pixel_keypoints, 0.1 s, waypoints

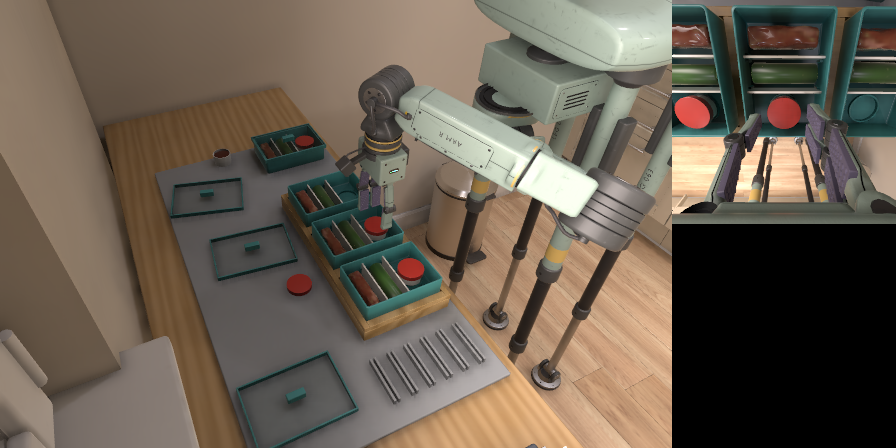R 80 -27 936, 0 74 68, -43 -61 66, 55. Base. Camera 715, 0 -74 -67

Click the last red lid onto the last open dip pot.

R544398498551494495530458499 B500500500
